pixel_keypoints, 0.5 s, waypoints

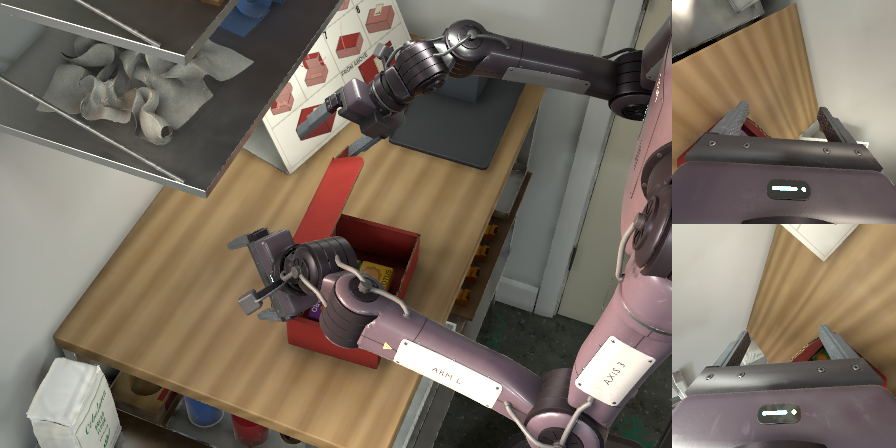R -11 -137 1592, -69 49 54, 70 26 66, 101. L -122 80 1407, -52 13 85, -39 -92 -10, 100. Base. Camera 2135, 0 -66 -76

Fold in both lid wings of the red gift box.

R559327491483372494528403489 L477568502420524502452631502 B500500500
